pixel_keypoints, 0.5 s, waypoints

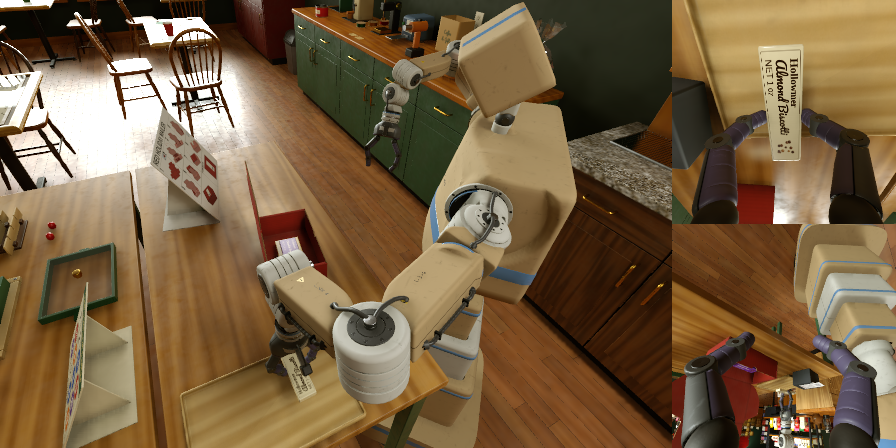R 154 -206 1224, -18 94 30, 92 27 -27, 66, tips 0 -42 146, 0 41 146. L -91 312 770, -3 74 67, -89 29 -37, 34, tips 0 26 146, 0 -25 146. Base. Camera 825, 2 -75 -66

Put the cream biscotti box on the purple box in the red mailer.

R551359501531407501555415501t500500500i500500500 L470537666464589657478584642t500486496i500520493 B500500500
